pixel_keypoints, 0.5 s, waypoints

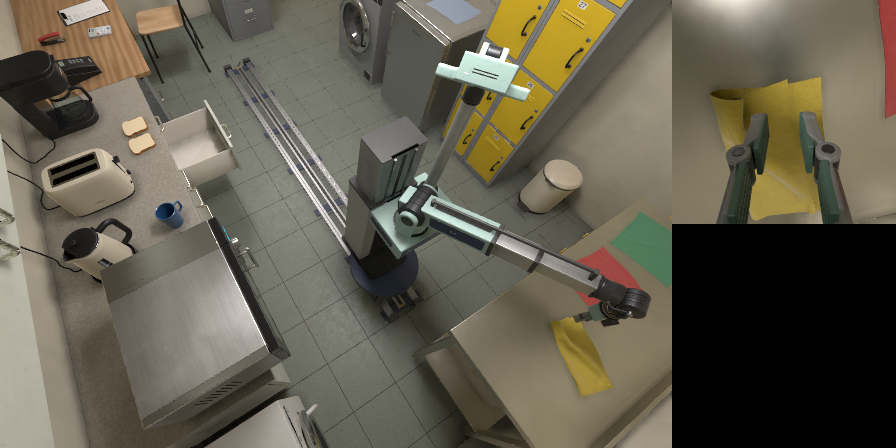R 916 348 1194, -1 46 89, 99 -10 6, 26. Base. Camera 2154, 1 -45 -89

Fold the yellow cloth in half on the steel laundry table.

R754631550727642545738639546 B500500500
